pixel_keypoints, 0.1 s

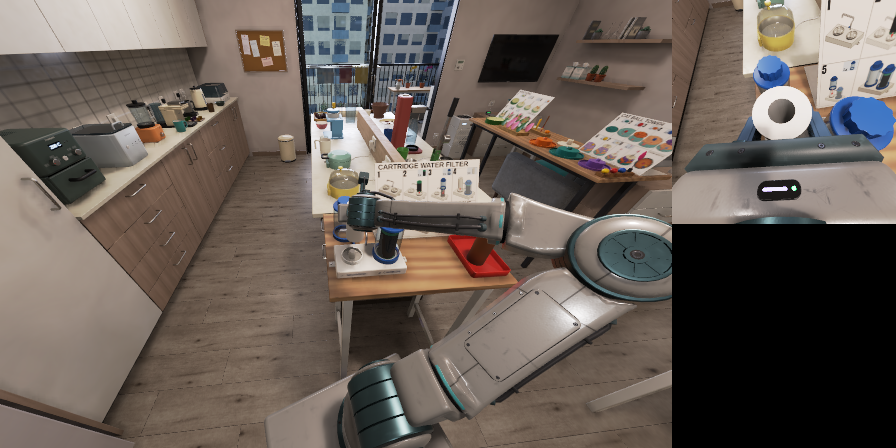R 61 -33 696, 0 -4 100, 100 0 0, 53. Base. Camera 622, 0 -78 -63

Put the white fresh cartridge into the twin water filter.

R520501533507499526526499528 B500500500
